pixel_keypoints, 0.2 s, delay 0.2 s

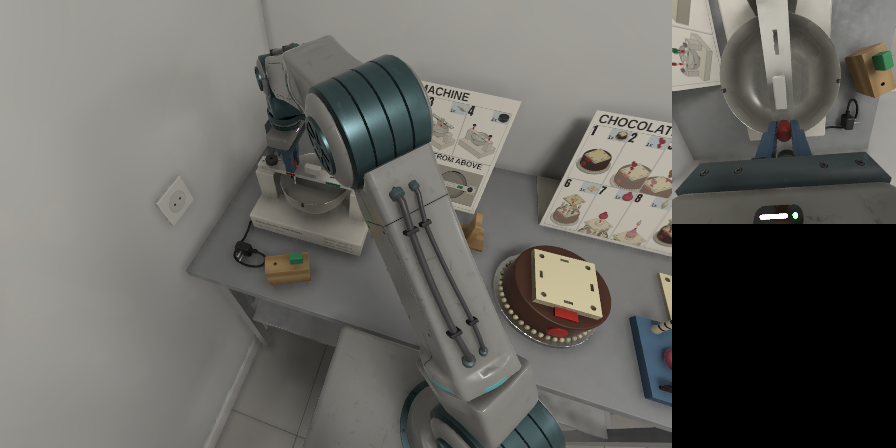R -104 -144 754, -1 56 83, -30 79 -53, 18. Base. Camera 719, 0 -56 -83

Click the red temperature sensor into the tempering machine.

R450345497460396502452419492 B500500500
